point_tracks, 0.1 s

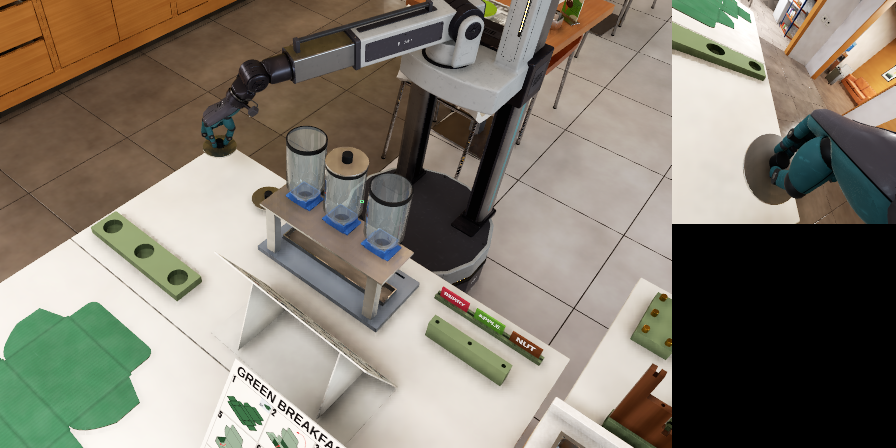R -338 -238 1795, -6 68 73, -97 12 -19, 17, tips 15 30 122, 23 61 123, 6 62 123, -8 28 65, -17 31 57. Base. Camera 2067, 6 -68 -73
0: (214.4, 106.5, 1.708)
1: (224.3, 140.0, 1.799)
2: (211.5, 141.3, 1.792)
3: (0.015, 0.030, 0.122)
4: (0.023, 0.061, 0.123)
5: (0.006, 0.062, 0.123)
6: (-0.008, 0.028, 0.065)
7: (-0.017, 0.031, 0.057)
base: (0.000, 0.000, 0.000)

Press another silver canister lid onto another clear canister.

0: (219.3, 97.3, 1.659)
1: (227.0, 132.5, 1.749)
2: (219.1, 133.4, 1.744)
3: (0.016, 0.044, 0.117)
4: (0.022, 0.056, 0.122)
5: (0.006, 0.053, 0.120)
6: (-0.008, 0.028, 0.063)
7: (-0.016, 0.031, 0.058)
